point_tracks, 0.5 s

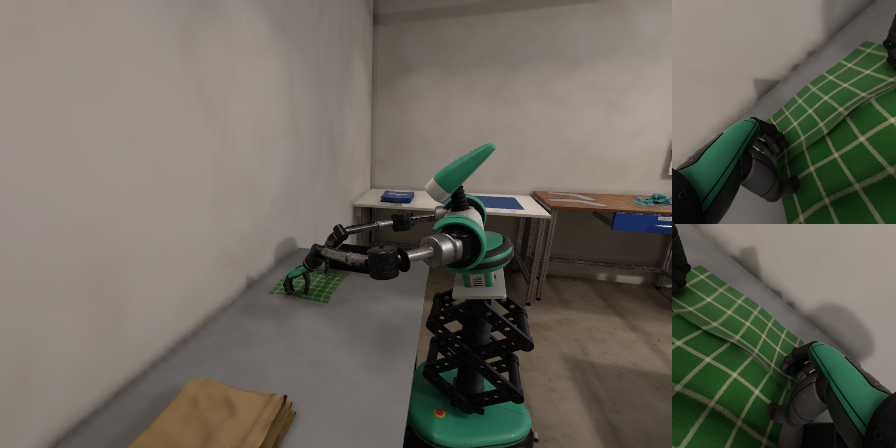R -82 222 1592, 0 96 28, -95 -9 31, 51, tips 15 14 124, 21 80 125, 4 80 125, -12 80 122, -27 83 110. L -157 281 1395, -1 96 29, 95 10 -30, 45, tips 15 -17 124, 21 -77 125, 4 -77 125, -13 -77 121, -27 -79 110. Base. Camera 681, -1 -96 -29
0: (317.5, 245.6, 1.558)
1: (324.8, 270.1, 1.581)
2: (311.0, 268.1, 1.603)
3: (0.015, 0.014, 0.124)
4: (0.021, 0.080, 0.125)
5: (0.004, 0.080, 0.125)
6: (-0.012, 0.080, 0.122)
7: (-0.027, 0.083, 0.110)
10: (297.2, 263.3, 1.361)
11: (304.9, 290.9, 1.385)
12: (290.8, 288.4, 1.405)
13: (0.015, -0.017, 0.124)
14: (0.021, -0.077, 0.125)
15: (0.004, -0.077, 0.125)
16: (-0.013, -0.077, 0.121)
17: (-0.027, -0.079, 0.110)
base: (0.000, 0.000, 0.000)

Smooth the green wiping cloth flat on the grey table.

0: (317.5, 246.9, 1.561)
1: (324.9, 271.3, 1.583)
2: (311.0, 269.4, 1.605)
3: (0.016, 0.014, 0.125)
4: (0.021, 0.079, 0.125)
5: (0.004, 0.079, 0.125)
6: (-0.012, 0.081, 0.122)
10: (297.2, 264.8, 1.363)
11: (305.2, 292.2, 1.387)
12: (291.1, 289.9, 1.407)
13: (0.015, -0.018, 0.124)
